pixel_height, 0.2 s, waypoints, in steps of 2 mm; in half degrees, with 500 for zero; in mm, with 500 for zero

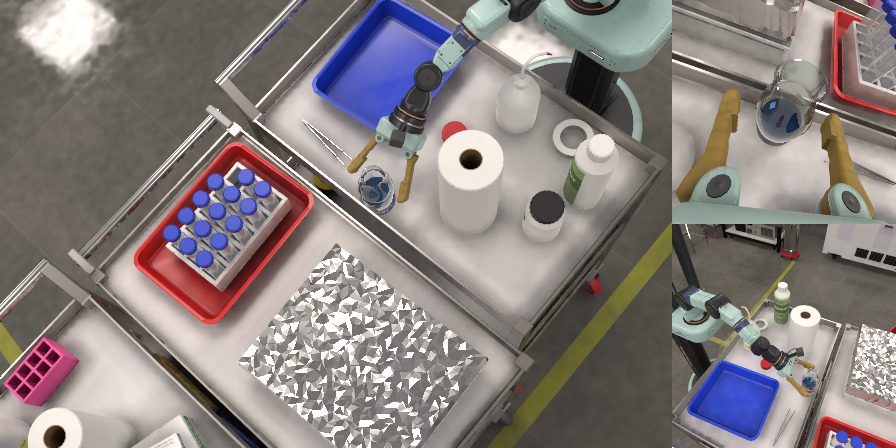R -117 1430 566, -47 56 -68, -82 0 58, 100. Camera 2311, -13 94 32, 99 14 0

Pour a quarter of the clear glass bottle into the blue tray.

R376186433500500500500
